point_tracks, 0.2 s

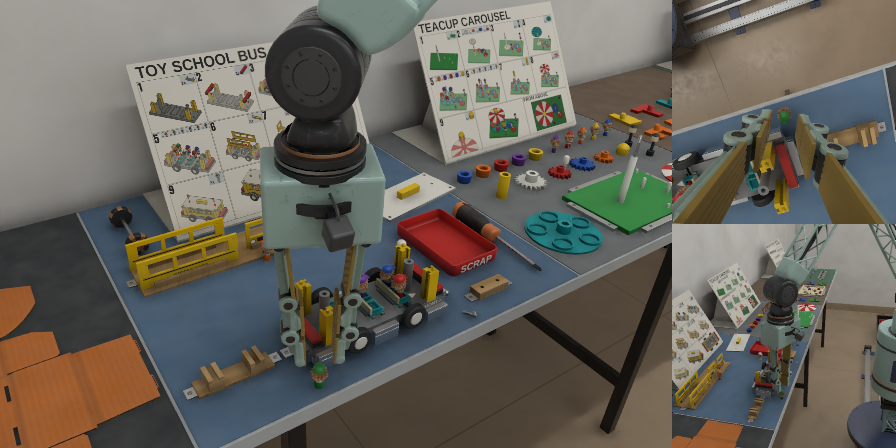R -20 140 718, -2 84 54, -99 5 -11, 33. Base. Camera 579, 2 -84 -54
0: (318.6, 258.8, 0.654)
1: (340.2, 338.5, 0.721)
2: (295.8, 341.5, 0.715)
base: (0.000, 0.000, 0.000)

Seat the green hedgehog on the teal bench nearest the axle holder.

0: (318.6, 265.4, 0.658)
1: (340.0, 344.1, 0.726)
2: (295.9, 347.0, 0.720)
